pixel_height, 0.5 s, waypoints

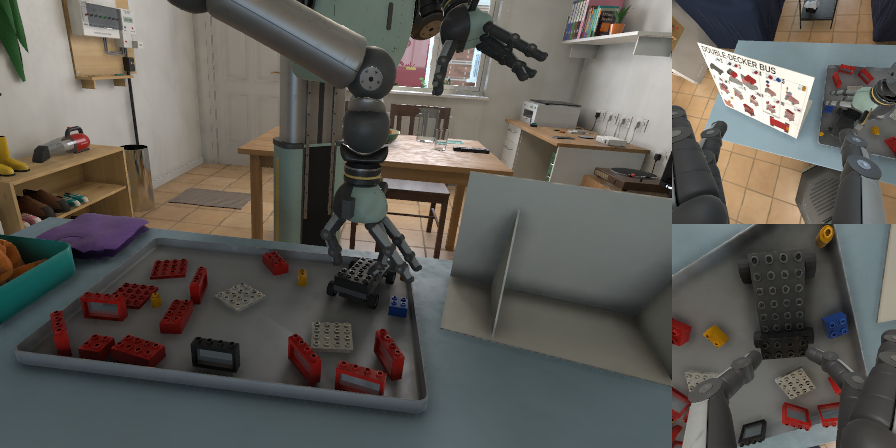R 54 326 623, 1 100 0, 90 -1 -44, 50, tips 0 -35 145, 23 102 129, 0 33 147, -23 102 129. L 256 16 748, 19 77 -61, -98 22 -3, 126, tips 0 76 145, 23 -103 129, 0 -74 147, -23 -103 129. Base. Camera 410, 2 38 92, 100 -6 0

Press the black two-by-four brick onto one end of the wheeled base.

R353267073500500501501t500500500i500500501m500500500r500500501 L479079393t500500500i500501500r500501500 B500500500
